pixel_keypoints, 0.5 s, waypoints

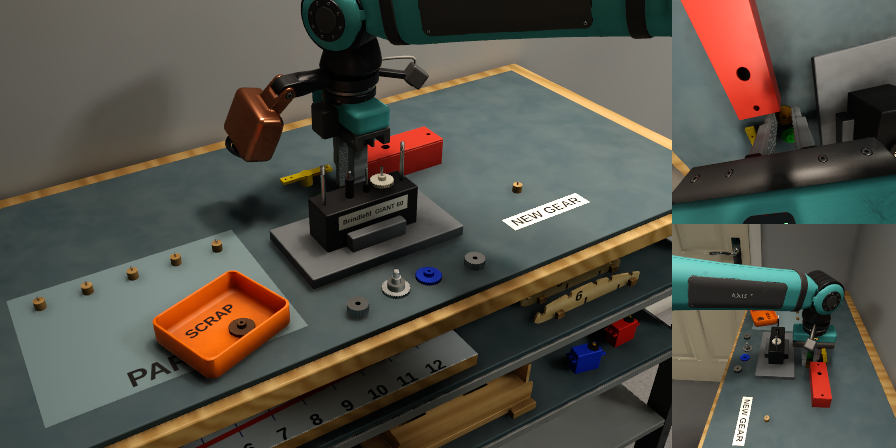R 19 -55 959, 2 83 56, 49 48 -73, 22. Camera 520, -2 -83 -56

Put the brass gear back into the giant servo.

R512306499509430492517440508
